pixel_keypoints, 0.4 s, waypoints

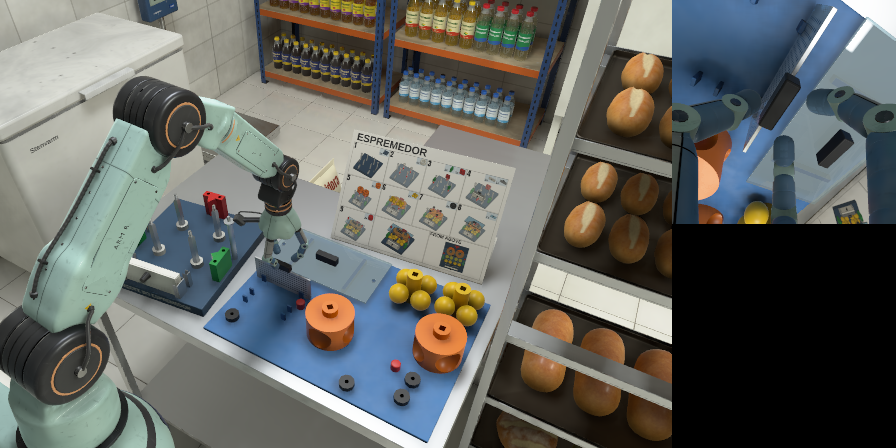R -127 77 1290, -1 75 66, 49 -57 66, 39, tips 0 -28 147, 24 14 147, -24 14 147. Base. Camera 1022, 1 -75 -66

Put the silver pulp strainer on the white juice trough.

R443500511441565514452547507t500502500i497499500m504498500 B500500500
